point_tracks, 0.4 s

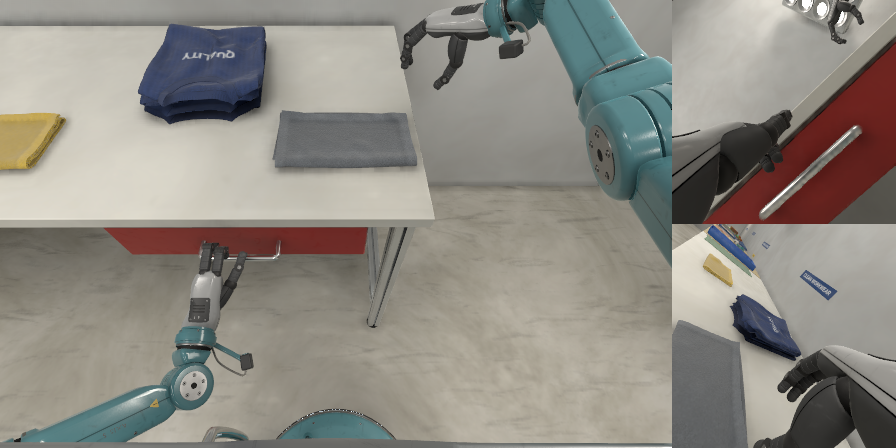R 164 -286 601, -21 41 89, -79 -61 10, 56, tips 15 11 124, 21 83 126, 4 83 126. L -223 87 649, 0 -39 92, 0 92 39, 0, tips 65 -95 80, 23 -81 105, 4 -84 111. Base. Head 0 56. Camera 1298, 0 -56 -83
0: (457.1, 5.6, 0.494)
1: (439.0, 82.1, 0.597)
2: (405.9, 59.2, 0.605)
3: (0.015, 0.011, 0.124)
4: (0.021, 0.083, 0.126)
5: (0.004, 0.083, 0.126)
10: (202.2, 302.7, 0.538)
11: (225.6, 270.2, 0.653)
12: (224.2, 261.6, 0.645)
13: (0.065, -0.095, 0.080)
14: (0.023, -0.081, 0.105)
15: (0.004, -0.084, 0.111)
base: (0.000, 0.000, 0.000)
head: (0.001, 0.978)

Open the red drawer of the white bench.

0: (457.3, 4.1, 0.494)
1: (439.3, 81.1, 0.596)
2: (405.4, 58.2, 0.604)
4: (0.021, 0.082, 0.126)
10: (205.9, 298.4, 0.555)
11: (228.0, 267.1, 0.669)
12: (226.7, 258.7, 0.661)
13: (0.064, -0.096, 0.080)
14: (0.023, -0.080, 0.104)
